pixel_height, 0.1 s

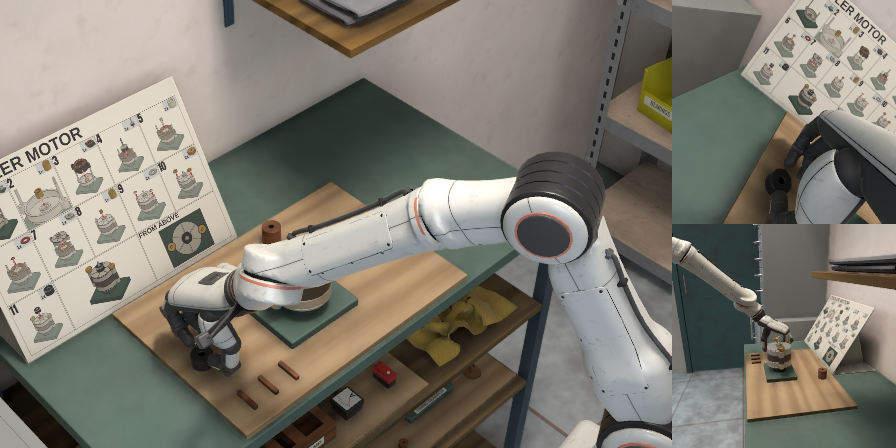R -181 1298 1138, -1 100 2, -73 -2 69, 21, tips 24 36 155, 24 96 157, 9 62 105, -14 57 94, -30 55 84. Camera 1325, 1 67 74, 100 -2 0

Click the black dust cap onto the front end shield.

R202356022500500500499t500501500i500499500m500500500r500500500l500500500
